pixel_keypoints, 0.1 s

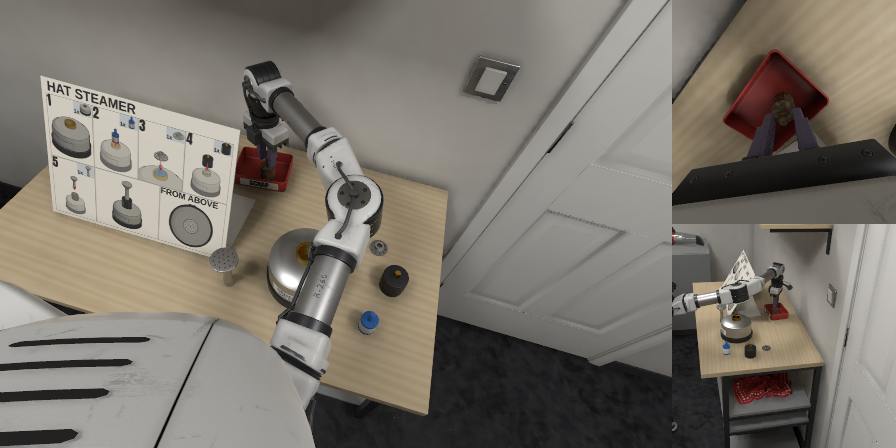R -177 -169 931, -12 58 81, 72 61 -33, 26. Base. Camera 1548, 12 -58 -81

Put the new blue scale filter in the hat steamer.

R437326459 B500500500
